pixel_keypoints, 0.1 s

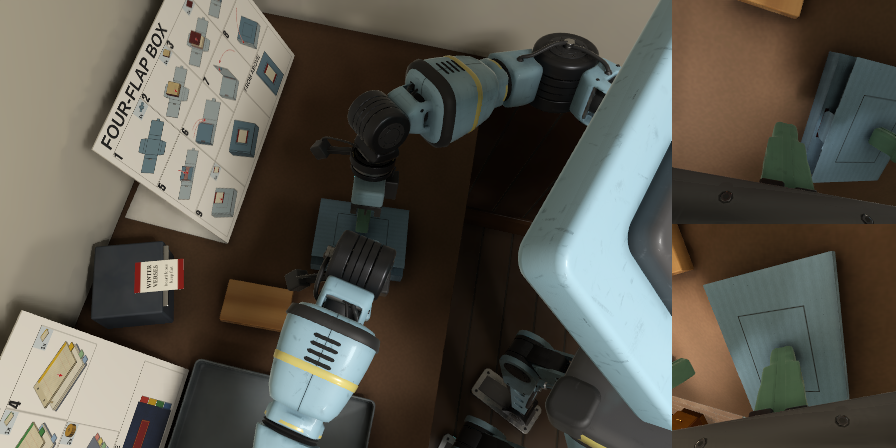R 45 0 963, -8 71 70, 11 -70 71, 0. L 30 103 898, 0 25 97, 15 -96 25, 0. Base. Camera 943, 3 -38 -93

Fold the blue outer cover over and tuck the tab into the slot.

R534420503525509501526494504 L521577500519587500517605500 B500500500
